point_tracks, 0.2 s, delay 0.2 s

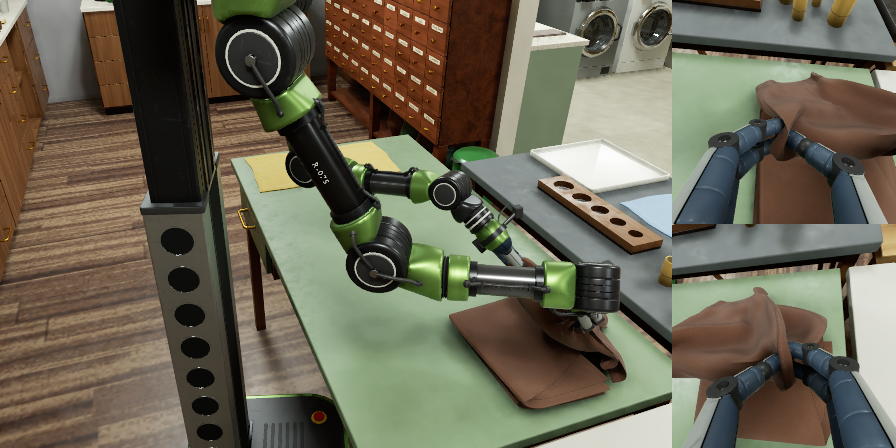R 475 181 1112, 43 54 72, 44 57 -69, 0, tips 0 -6 143, 12 9 146, -12 8 145. L 402 90 1261, 63 58 52, 27 47 -84, 0, tips 0 7 142, 12 -8 145, -12 -9 145. Base. Camera 1687, 0 -85 -52
0: (570.1, 287.6, 1.026)
1: (574.7, 312.5, 1.119)
2: (582.2, 319.6, 1.105)
3: (0.000, -0.006, 0.143)
4: (0.012, 0.009, 0.146)
5: (-0.012, 0.008, 0.145)
10: (490.3, 233.1, 1.199)
11: (519.1, 266.3, 1.253)
12: (514.3, 261.5, 1.270)
13: (0.000, 0.007, 0.142)
14: (0.012, -0.008, 0.145)
15: (-0.012, -0.009, 0.145)
base: (0.000, 0.000, 0.000)

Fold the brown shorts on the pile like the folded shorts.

0: (562.4, 294.0, 1.028)
1: (567.4, 318.6, 1.121)
2: (574.8, 325.7, 1.107)
3: (0.000, -0.001, 0.141)
4: (0.012, 0.003, 0.143)
5: (-0.012, 0.003, 0.143)
10: (484.2, 238.3, 1.201)
11: (512.9, 271.8, 1.255)
12: (508.1, 267.0, 1.272)
13: (0.000, -0.007, 0.135)
14: (0.012, 0.004, 0.139)
15: (-0.012, 0.003, 0.140)
